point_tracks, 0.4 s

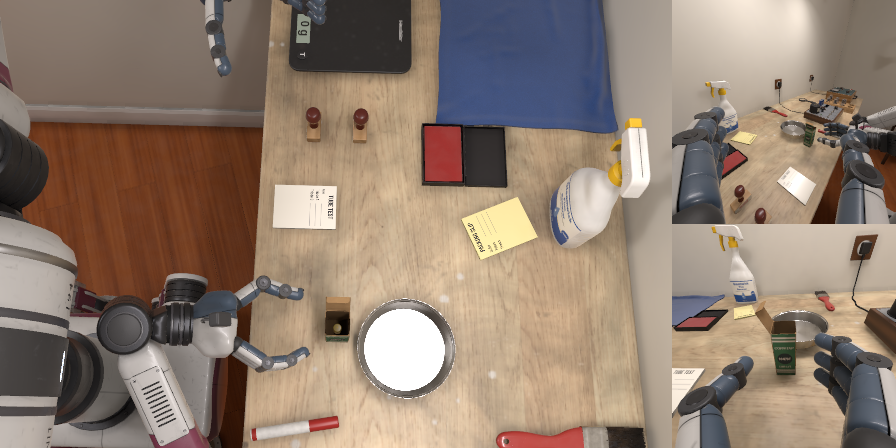R -62 147 910, 96 5 28, 4 95 -30, 70, tips 0 -45 145, 23 43 147, 0 43 147, -23 43 147. L -87 -249 816, 58 80 -16, -81 57 -15, 126, tips 0 76 145, 23 -74 147, 0 -74 147, -23 -74 147. Camera 1885, 0 -28 -96
0: (209.3, 323.2, 0.877)
1: (292.0, 293.2, 0.924)
2: (293.1, 354.7, 0.897)
3: (0.000, -0.045, 0.145)
4: (0.023, 0.043, 0.147)
5: (0.000, 0.043, 0.147)
6: (-0.023, 0.043, 0.147)
10: (218.1, -34.1, 0.835)
11: (222.3, 62.3, 0.806)
12: (314.3, 4.2, 0.827)
13: (0.000, 0.076, 0.145)
14: (0.023, -0.074, 0.147)
15: (0.000, -0.074, 0.147)
16: (-0.023, -0.074, 0.147)

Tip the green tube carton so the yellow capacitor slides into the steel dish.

0: (208.8, 319.7, 0.896)
1: (290.7, 294.3, 0.944)
2: (288.7, 354.4, 0.919)
4: (0.023, 0.042, 0.147)
10: (218.0, -33.9, 0.835)
11: (222.3, 62.4, 0.806)
12: (314.3, 4.3, 0.827)
